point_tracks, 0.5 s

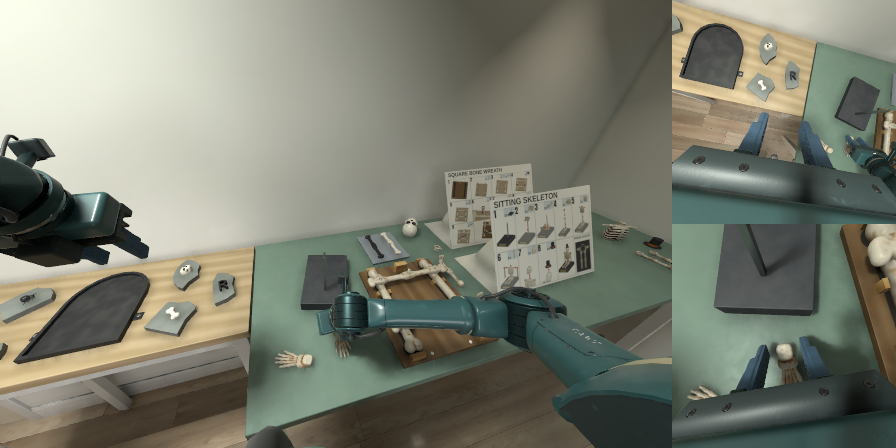R 3 257 591, -11 46 88, 97 -16 20, 43. L -330 44 343, -13 47 88, 97 -14 21, 43. Base. Camera 570, 0 -84 -55
0: (342.7, 316.2, 0.485)
1: (324.5, 323.2, 0.585)
2: (347.5, 317.4, 0.598)
10: (38.3, 212.2, 0.238)
11: (143.1, 248.7, 0.349)
12: (94.6, 255.6, 0.336)
base: (0.000, 0.000, 0.000)

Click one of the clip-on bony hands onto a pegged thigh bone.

0: (342.6, 320.2, 0.491)
1: (324.5, 326.4, 0.591)
2: (347.3, 320.5, 0.604)
